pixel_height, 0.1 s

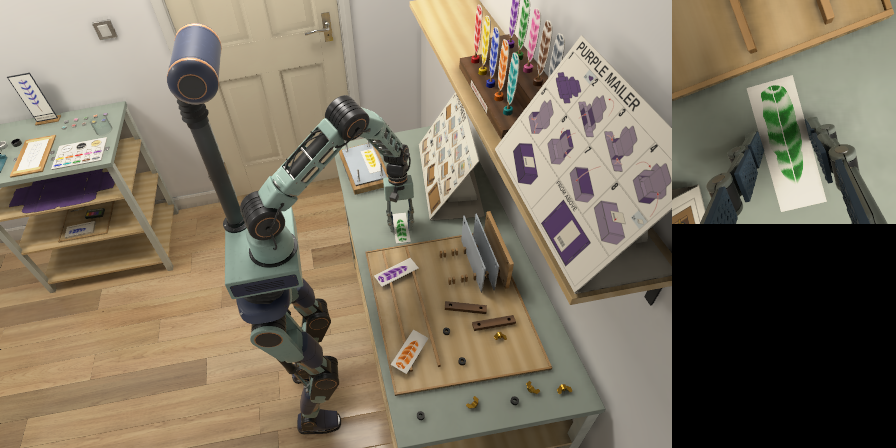R 62 1375 1232, 1 97 -22, -100 0 -3, 49. Base. Camera 1399, -9 73 67, 99 12 0

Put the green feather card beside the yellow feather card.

R400223030499504500495 B500500500
